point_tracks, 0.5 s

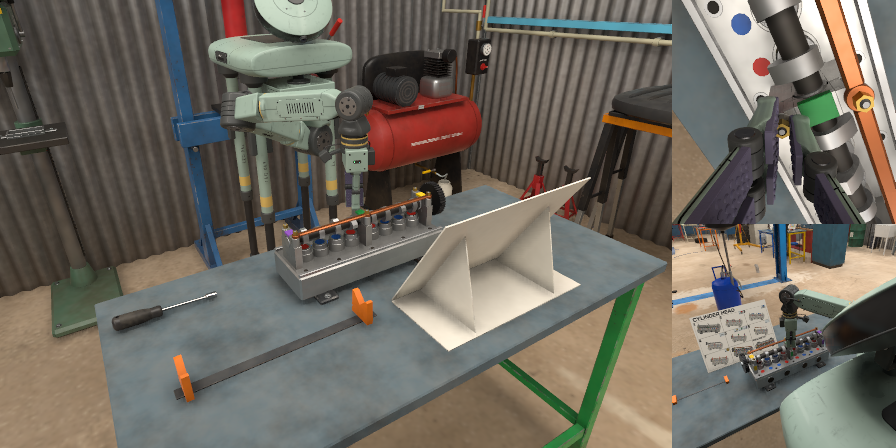R 48 -56 1127, 3 88 47, 10 46 -88, 7. Base. Camera 652, -3 -88 -47
0: (353.7, 155.1, 1.071)
1: (353.4, 198.4, 1.139)
2: (354.9, 202.8, 1.115)
base: (0.000, 0.000, 0.000)

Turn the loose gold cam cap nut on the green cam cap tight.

0: (353.6, 154.3, 1.070)
1: (353.7, 197.7, 1.138)
2: (354.5, 202.1, 1.114)
